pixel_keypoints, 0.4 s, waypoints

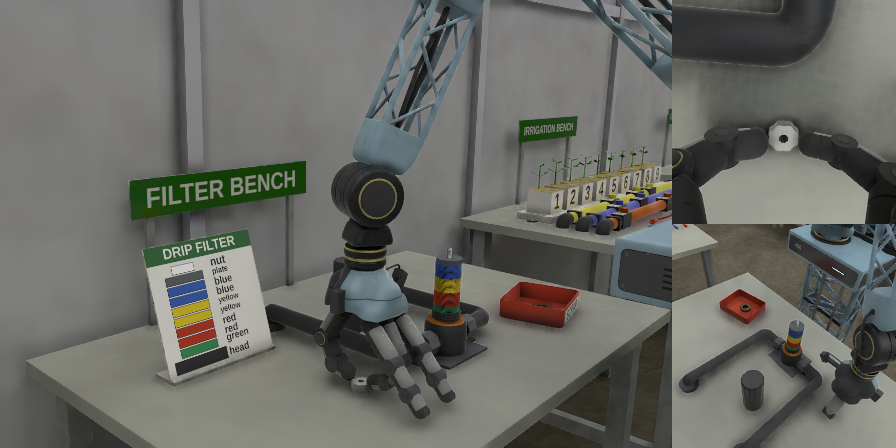R 37 229 995, -2 98 21, 75 16 -64, 25, tips 0 -26 158, 30 125 157, 0 23 160, -30 124 158. Camera 448, 1 -98 -21

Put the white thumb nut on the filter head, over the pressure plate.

R526616500518729493530737507t500506498i500494505m500490496r500496503
